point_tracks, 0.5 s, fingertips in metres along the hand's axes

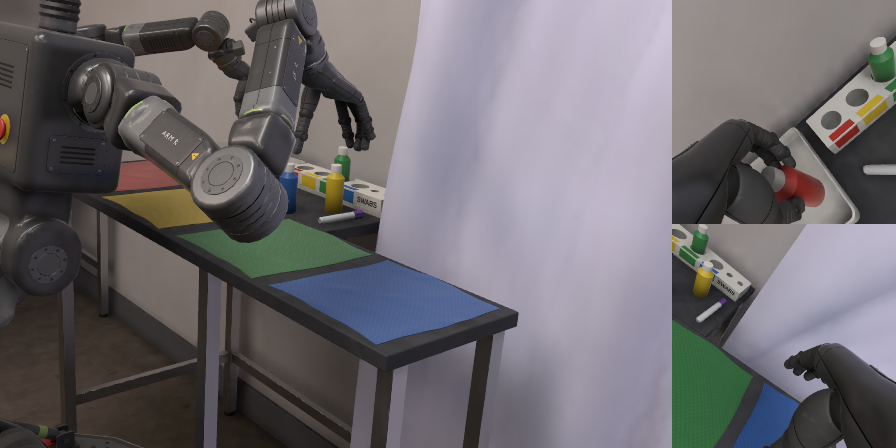R -16 -128 1273, -7 96 28, 75 -13 65, 96, tips 15 -12 123, 21 106 124, 4 106 125, -13 107 122, -28 104 102. L -195 -243 1849, -8 96 28, -83 9 -55, 29, tips 16 -22 124, 24 -66 125, 6 -68 125, -10 -43 56, -22 -42 51. Base. Camera 445, 7 -96 -28
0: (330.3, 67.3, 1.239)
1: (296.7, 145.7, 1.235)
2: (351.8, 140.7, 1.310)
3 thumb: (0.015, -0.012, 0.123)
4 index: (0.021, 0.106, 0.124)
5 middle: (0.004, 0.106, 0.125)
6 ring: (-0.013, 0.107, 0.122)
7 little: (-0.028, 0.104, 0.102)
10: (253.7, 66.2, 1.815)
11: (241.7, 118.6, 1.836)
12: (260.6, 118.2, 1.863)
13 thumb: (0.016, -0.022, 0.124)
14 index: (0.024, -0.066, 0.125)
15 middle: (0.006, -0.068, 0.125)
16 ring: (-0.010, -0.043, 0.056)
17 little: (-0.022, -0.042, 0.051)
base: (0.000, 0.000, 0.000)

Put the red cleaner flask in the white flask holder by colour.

0: (330.6, 67.6, 1.239)
1: (296.9, 146.0, 1.235)
2: (352.0, 141.1, 1.310)
10: (298.6, 69.9, 1.809)
11: (288.8, 122.3, 1.834)
12: (301.9, 122.0, 1.852)
13 thumb: (0.017, -0.040, 0.120)
14 index: (0.023, -0.058, 0.123)
15 middle: (0.005, -0.059, 0.122)
16 ring: (-0.011, -0.043, 0.055)
17 little: (-0.021, -0.042, 0.051)
